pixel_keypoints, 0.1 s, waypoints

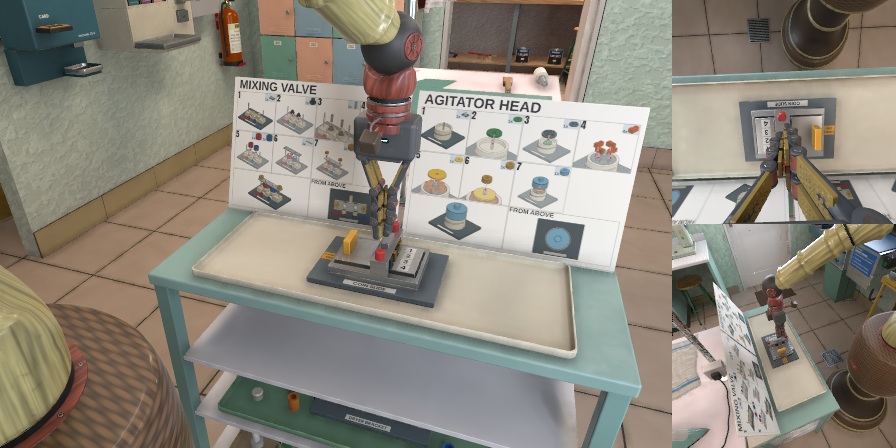R 77 1 795, 1 88 48, -94 -15 31, 0. Camera 494, -1 -88 -48

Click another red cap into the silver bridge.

R554381542558484538547482538
